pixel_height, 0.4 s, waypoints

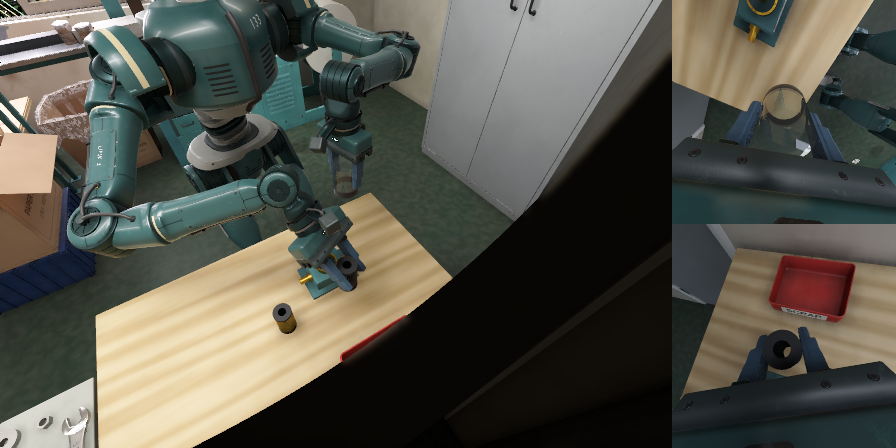R 1 484 293, 53 77 -35, -56 1 -83, 37. L -3 439 520, 0 100 1, -69 -1 73, 58. Base. Camera 622, -4 76 65, 100 6 0

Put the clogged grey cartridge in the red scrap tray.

R396342117499511501490 L345175184500500500492 B500500500
